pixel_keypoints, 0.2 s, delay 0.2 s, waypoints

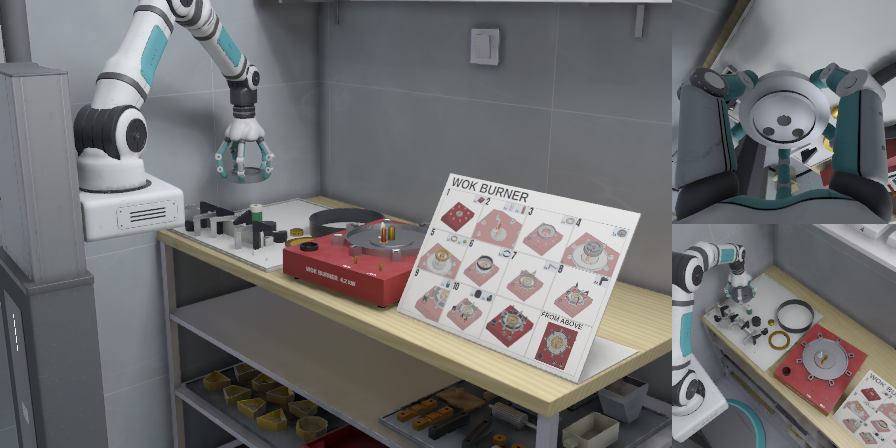R -242 -140 2193, 0 96 28, 52 24 -82, 101, tips 0 -58 146, 55 -18 146, 34 47 146, -34 48 147, -56 -18 146. Base. Camera 626, -1 -96 -28

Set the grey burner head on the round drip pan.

R424357478421417478431430479t500512498i481506497m488484497r512484497l519507497 B500500500
